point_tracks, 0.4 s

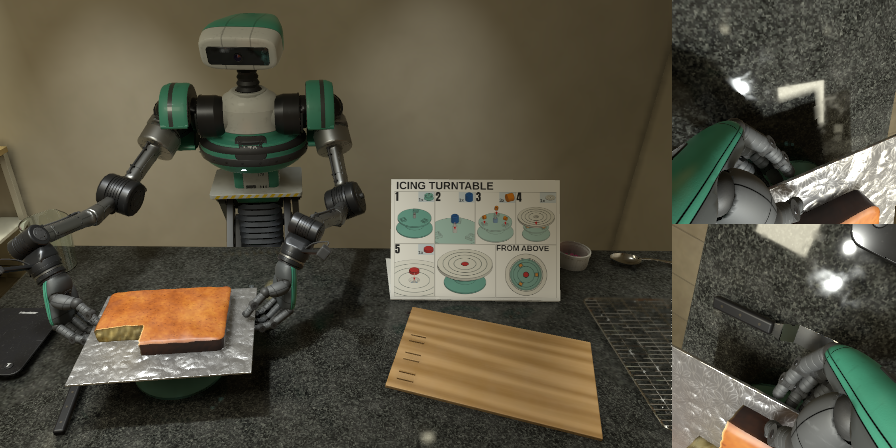R -485 210 1038, 91 39 -17, -32 89 31, 20, tips 16 31 124, 22 67 125, 3 64 125, -13 64 121, -27 66 109. L -172 195 1065, -77 49 -41, -32 -85 -41, 19, tips 15 -30 124, 20 -65 126, 4 -64 125, -12 -64 122, -28 -66 109. Base. Camera 787, 0 -88 -48
0: (44.5, 302.9, 1.057)
1: (95.0, 319.1, 1.031)
2: (91.5, 335.8, 1.044)
3: (0.016, 0.031, 0.124)
4: (0.022, 0.067, 0.125)
5: (0.003, 0.064, 0.125)
6: (-0.013, 0.064, 0.121)
7: (-0.027, 0.066, 0.109)
10: (298.1, 286.6, 1.114)
11: (247.5, 310.4, 1.057)
12: (254.9, 325.3, 1.073)
13: (0.015, -0.030, 0.124)
14: (0.020, -0.065, 0.126)
15: (0.004, -0.064, 0.125)
16: (-0.012, -0.064, 0.122)
17: (-0.028, -0.066, 0.109)
base: (0.000, 0.000, 0.000)

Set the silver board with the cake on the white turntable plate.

0: (39.0, 302.1, 1.060)
1: (89.3, 317.8, 1.034)
2: (85.7, 335.3, 1.047)
3: (0.015, 0.026, 0.124)
4: (0.021, 0.067, 0.125)
5: (0.004, 0.068, 0.125)
6: (-0.013, 0.068, 0.121)
7: (-0.027, 0.070, 0.109)
10: (304.9, 284.8, 1.118)
11: (254.6, 307.8, 1.061)
12: (262.4, 323.7, 1.078)
13: (0.015, -0.027, 0.124)
14: (0.021, -0.067, 0.125)
15: (0.004, -0.067, 0.125)
16: (-0.012, -0.068, 0.122)
17: (-0.028, -0.069, 0.109)
